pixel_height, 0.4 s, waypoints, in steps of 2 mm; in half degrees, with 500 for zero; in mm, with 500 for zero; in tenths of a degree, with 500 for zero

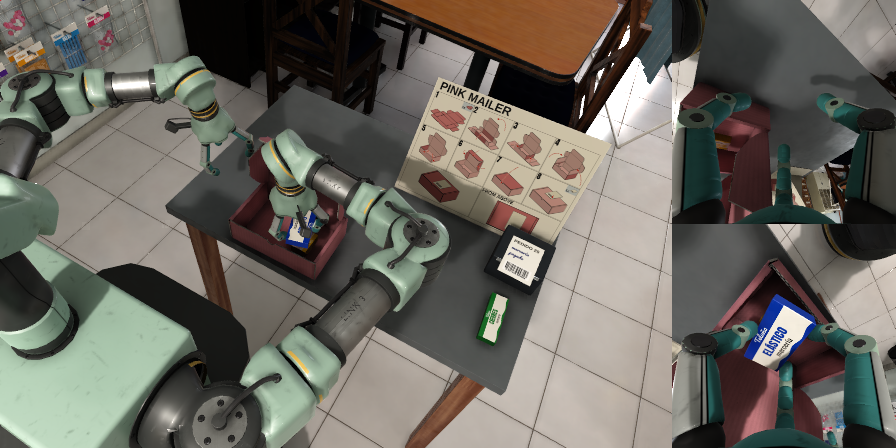R -26 828 623, 6 99 13, -98 4 20, 59, tips 0 -41 147, 30 20 146, -29 20 146. L -200 816 811, 17 97 15, -55 -3 83, 83, tips 0 50 146, 43 -25 146, -43 -25 146. Base. Camera 1753, 6 80 60, 100 -7 0

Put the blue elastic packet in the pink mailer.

R269208451503534503485t500511498i494493498m506493498 L226153469500500500501t500499500i500500500m500500500 B500500500
